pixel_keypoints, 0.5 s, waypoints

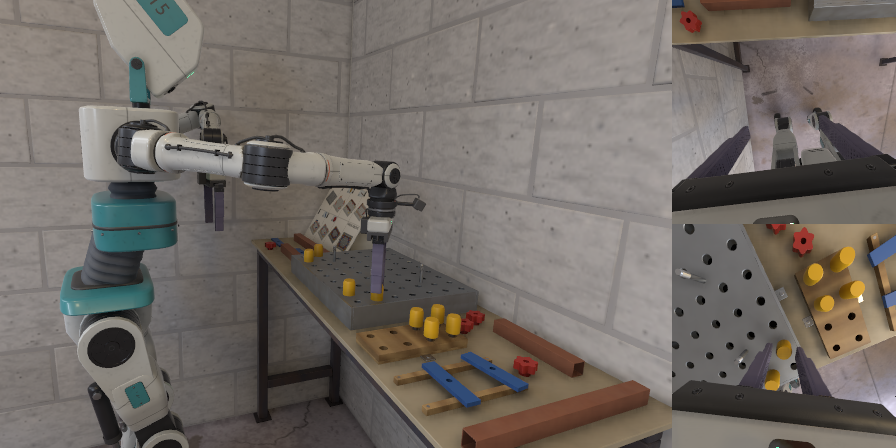R 99 143 1011, -3 98 19, -20 18 -96, 43. L -381 -4 1335, -3 98 19, 48 19 -86, 128. Base. Camera 424, 3 -98 -19

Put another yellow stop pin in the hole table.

R519486469519557471514569469 L377440500
